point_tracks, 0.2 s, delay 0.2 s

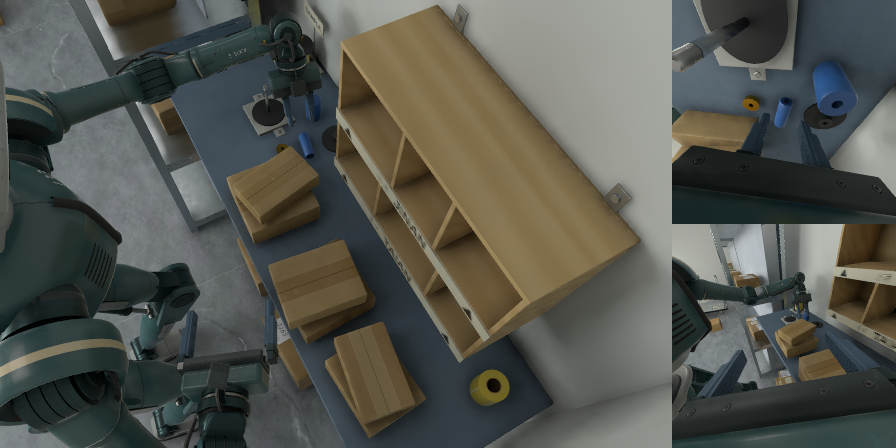R -159 137 780, -7 -77 63, 99 -15 -8, 110. L -82 -248 1216, 11 75 65, 95 -26 15, 40. Base. Camera 1053, 2 -44 -90
0: (224.2, 391.6, 0.704)
1: (188.2, 319.6, 0.785)
2: (271.9, 308.0, 0.775)
10: (291.9, 69.0, 1.138)
11: (312.3, 114.4, 1.221)
12: (287.7, 120.3, 1.212)
base: (0.000, 0.000, 0.000)

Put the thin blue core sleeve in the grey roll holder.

0: (224.2, 391.7, 0.704)
1: (188.2, 319.7, 0.785)
2: (271.9, 308.0, 0.775)
10: (292.0, 70.2, 1.142)
11: (312.4, 115.4, 1.224)
12: (287.9, 121.5, 1.214)
